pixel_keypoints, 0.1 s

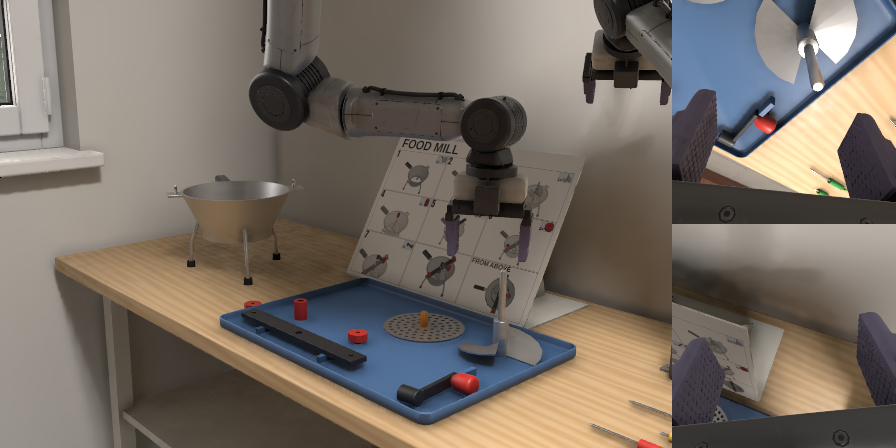R 441 -203 1172, 28 53 80, 92 8 -37, 94. L 212 33 1082, 0 97 23, 95 7 -30, 86. Base. Camera 447, 0 -97 -23

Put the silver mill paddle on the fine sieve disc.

R790213500 L667411484701544484624534485 B500500500
